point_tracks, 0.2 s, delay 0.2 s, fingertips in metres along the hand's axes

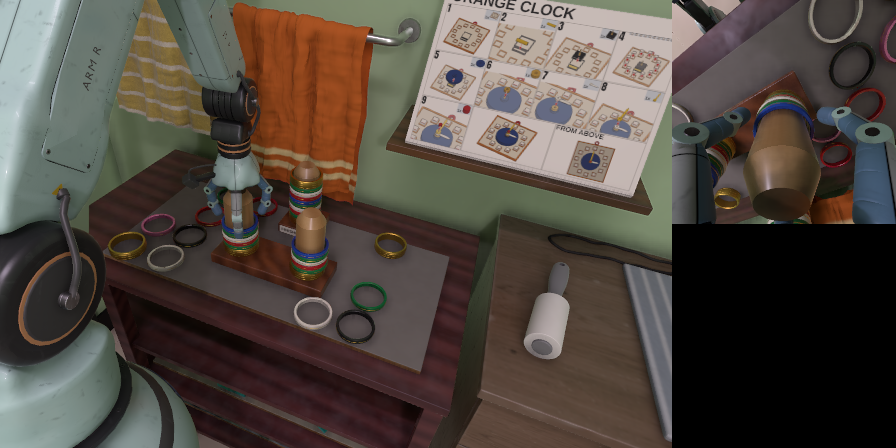R -197 -16 861, -8 78 62, -15 -62 77, 85, tips 0 -50 146, 44 25 146, -44 25 147. Base. Camera 1411, 8 -78 -62
0: (234.8, 164.4, 0.787)
1: (237.8, 231.7, 0.821)
2: (239.3, 200.5, 0.901)
3 thumb: (0.000, -0.050, 0.146)
4 index: (0.044, 0.025, 0.146)
5 middle: (-0.044, 0.025, 0.147)
base: (0.000, 0.000, 0.000)

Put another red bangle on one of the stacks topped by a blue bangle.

0: (228.5, 127.7, 0.749)
1: (232.4, 199.9, 0.783)
2: (233.6, 170.2, 0.863)
4 index: (0.044, 0.026, 0.146)
